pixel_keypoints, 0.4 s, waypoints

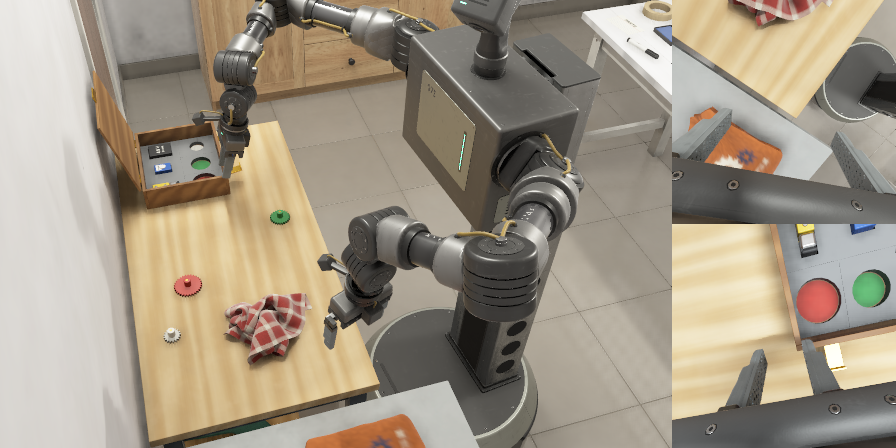R -283 -144 1843, -25 73 63, -28 -68 68, 40. L 35 195 1378, -10 62 78, 78 -44 44, 110. Base. Camera 2111, 1 -71 -71

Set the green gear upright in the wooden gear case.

R452390478445458478440436479 L525600500 B500500500
